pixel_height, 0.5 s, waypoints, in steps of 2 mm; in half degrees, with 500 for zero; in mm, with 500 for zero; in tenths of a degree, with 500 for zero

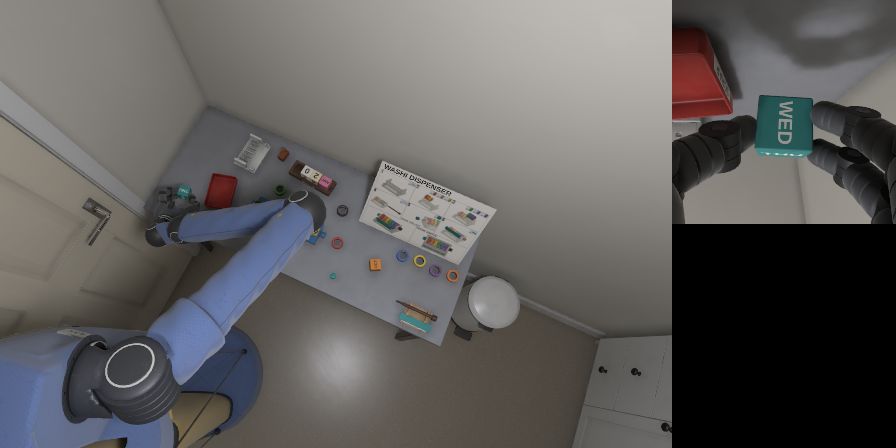R -527 1486 557, 1 66 75, -97 -17 16, 34, tips 0 -29 176, 15 28 178, -15 28 178. Base. Camera 1593, 3 96 29, 100 -3 0

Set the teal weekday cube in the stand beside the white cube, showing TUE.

R213184057486531558486t500517494i500487496m500487496 B500500500
